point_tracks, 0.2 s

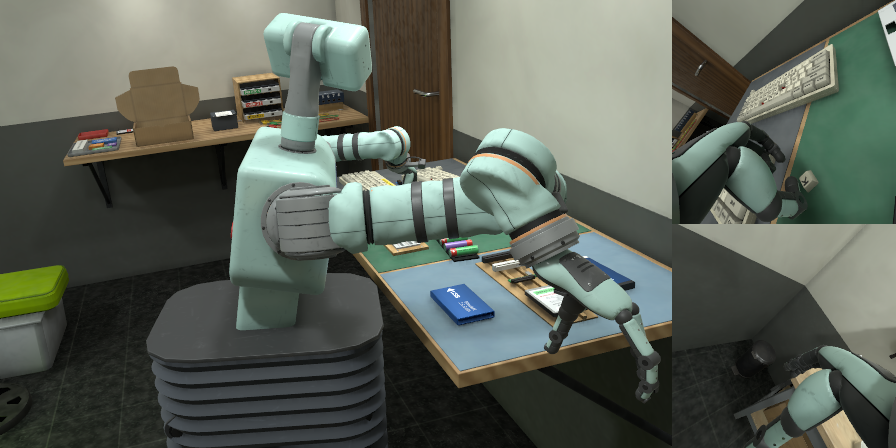R 252 135 612, 9 93 35, 61 22 -76, 81, tips 13 -10 103, 18 89 104, 3 90 105. L 205 -73 1747, 9 93 35, -37 35 -86, 12, tips 15 -22 91, 14 -57 91, 5 -37 62. Base. Camera 1413, -9 -93 -35
0: (603.1, 248.4, 0.571)
1: (551.1, 343.6, 0.651)
2: (647.5, 384.6, 0.574)
3: (0.013, -0.010, 0.103)
4: (0.018, 0.089, 0.104)
5: (0.003, 0.090, 0.105)
10: (407.3, 154.1, 1.706)
11: (407.8, 198.3, 1.734)
12: (410.9, 194.7, 1.761)
13: (0.015, -0.022, 0.091)
14: (0.014, -0.057, 0.091)
15: (0.005, -0.037, 0.062)
base: (0.000, 0.000, 0.000)

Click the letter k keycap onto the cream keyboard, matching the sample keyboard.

0: (603.6, 248.7, 0.571)
1: (551.5, 343.8, 0.651)
2: (647.9, 384.9, 0.574)
10: (407.5, 158.7, 1.710)
11: (407.9, 202.7, 1.738)
12: (411.1, 199.0, 1.766)
14: (0.014, -0.056, 0.091)
15: (0.005, -0.037, 0.063)
